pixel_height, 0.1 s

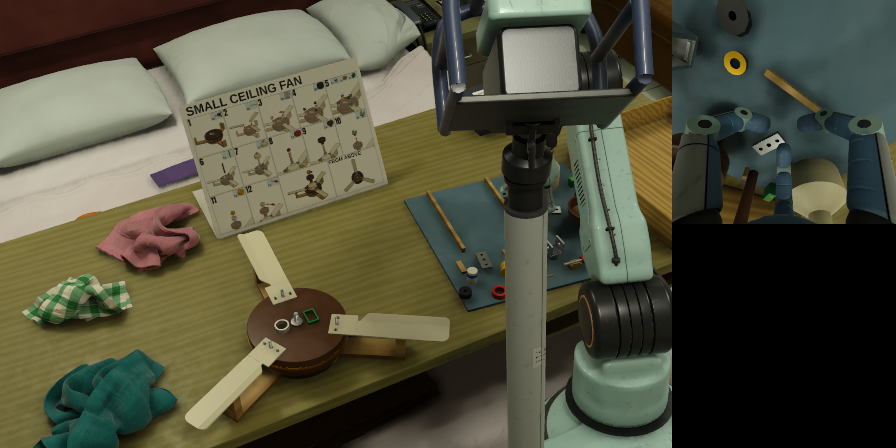R 355 1254 1481, -1 100 -2, -39 2 92, 33, tips 0 -25 133, 21 12 133, -21 12 132. Base. Camera 1290, -4 65 76, 100 6 0

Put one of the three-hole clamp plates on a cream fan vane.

R539204030502508498501t500500499i500500500m500500500 B500500500
